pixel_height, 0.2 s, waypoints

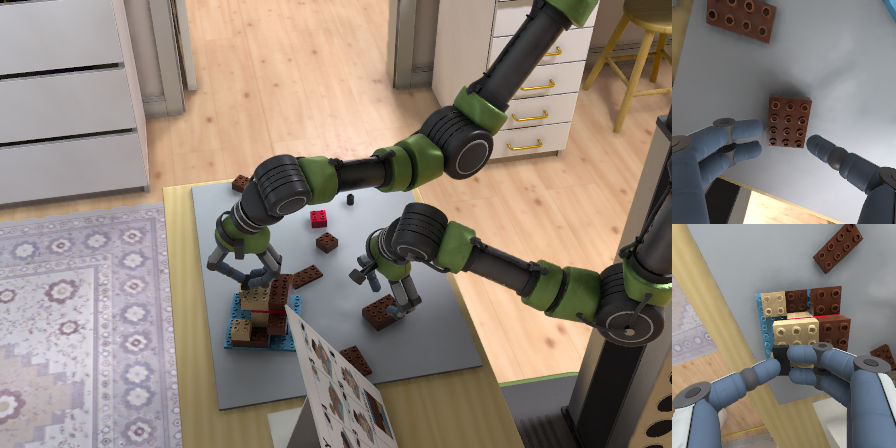R -153 1087 1013, 0 100 0, 100 0 -5, 6, tips 0 -12 128, 12 11 130, -12 12 130. L 90 1149 1024, 0 100 0, -59 0 81, 40, tips 0 30 130, 12 -28 131, -12 -28 131. Base. Camera 1200, 0 68 73, 100 0 0

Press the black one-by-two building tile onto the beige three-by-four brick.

R246281112500500500494t500503498i500498499m500498499 L385300051500500500501t500500500i500499500m500499500 B500500500
